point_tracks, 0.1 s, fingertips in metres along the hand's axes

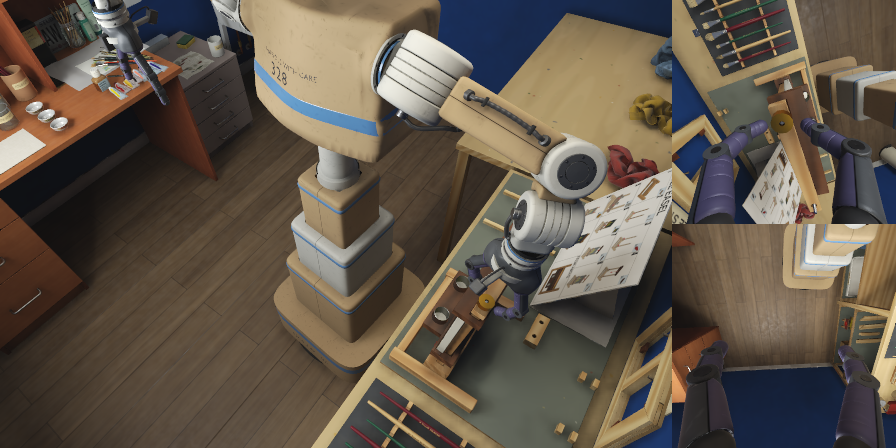R -416 -301 979, 7 61 79, 73 51 -46, 126, tips 0 -74 146, 0 74 147. L 258 125 762, -4 56 83, -59 -68 43, 38, tips 0 27 145, 0 -27 146. Base. Camera 1100, -6 -61 -79
0: (120.2, 32.9, 0.885)
1: (127.3, 73.1, 1.013)
2: (163.0, 97.7, 0.946)
3 thumb: (0.000, -0.074, 0.146)
4 index: (0.000, 0.074, 0.147)
10: (512.9, 262.3, 0.662)
11: (474.7, 283.8, 0.774)
12: (499.8, 309.5, 0.749)
13 thumb: (0.000, 0.027, 0.145)
14 index: (0.000, -0.027, 0.146)
base: (0.000, 0.000, 0.000)

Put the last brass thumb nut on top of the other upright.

0: (120.2, 32.9, 0.885)
1: (127.3, 73.0, 1.013)
2: (163.1, 97.6, 0.946)
10: (519.1, 254.7, 0.642)
11: (478.7, 277.6, 0.755)
12: (505.2, 304.4, 0.729)
13 thumb: (0.000, 0.028, 0.146)
14 index: (0.000, -0.027, 0.147)
